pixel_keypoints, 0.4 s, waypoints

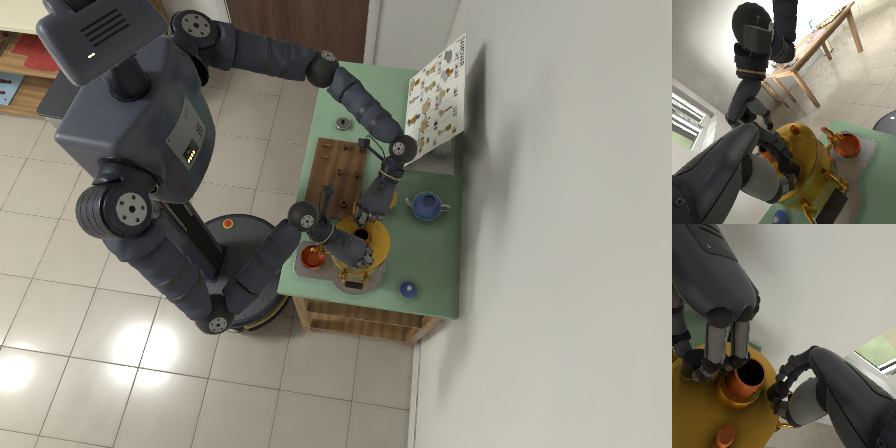R 57 91 1118, 18 47 86, 90 28 -33, 21, tips 14 29 124, 24 65 125, 6 64 125, -10 43 56, -22 42 51. L 79 -19 1168, -12 56 82, 52 -67 53, 20, tips 15 -29 124, 24 -64 125, 6 -64 125, -10 -43 56, -22 -42 50. Base. Camera 1313, 1 -40 -92

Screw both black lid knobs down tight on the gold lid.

R514518500515545499526551501t500499500i500501500m500501500r500500500l500500500 L536447501531482499525493502t500501500i500499500m500499500r500500500l501501501
